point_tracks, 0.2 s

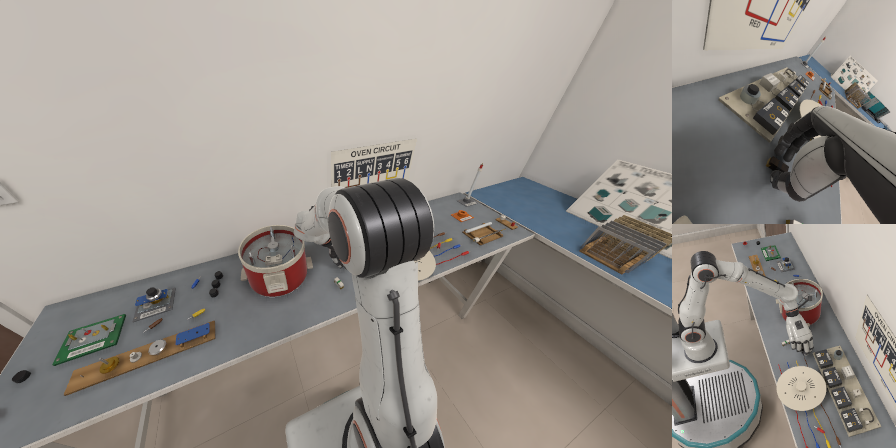R 39 147 883, 4 78 63, 86 -35 37, 27, tips 21 42 176, 34 91 178, 9 90 178, -14 57 94, -31 56 84. Camera 682, 0 -79 -61
0: (344.3, 238.0, 0.808)
1: (339.8, 262.9, 0.875)
2: (349.8, 257.9, 0.892)
3: (0.021, 0.042, 0.176)
4: (0.034, 0.091, 0.178)
5: (0.009, 0.090, 0.178)
6: (-0.014, 0.057, 0.094)
7: (-0.031, 0.056, 0.084)

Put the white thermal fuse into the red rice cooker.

0: (344.2, 235.7, 0.801)
1: (339.5, 261.0, 0.867)
2: (349.9, 256.0, 0.885)
3: (0.021, 0.041, 0.176)
4: (0.034, 0.092, 0.178)
5: (0.009, 0.091, 0.178)
7: (-0.030, 0.056, 0.084)
